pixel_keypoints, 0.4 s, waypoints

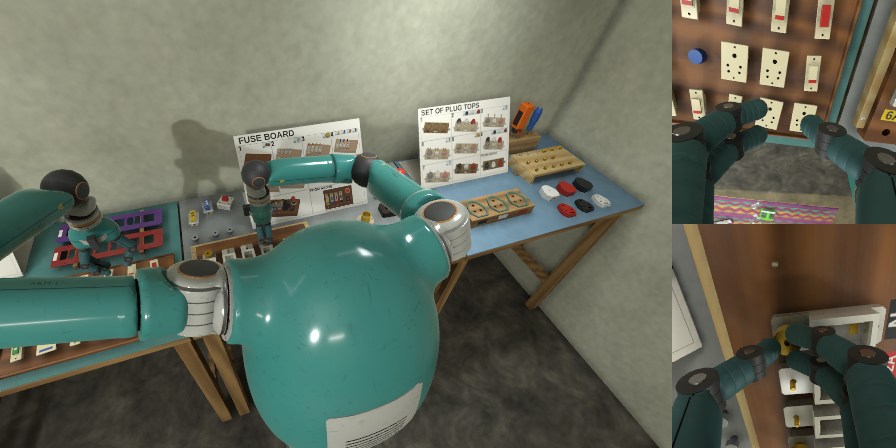R -215 36 1033, -6 69 72, 30 71 -64, 3, tips 0 -11 145, 12 9 146, -12 9 146. L -519 95 811, -6 69 73, 90 -27 34, 25, tips 0 22 145, 12 -21 146, -12 -21 146. Base. Camera 856, 6 -69 -72

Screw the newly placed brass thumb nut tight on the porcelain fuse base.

R425477504431513507426524501t500500500i500506503m500504503 L258507501293553502268564499t500500500i500500500m500500500 B500500500
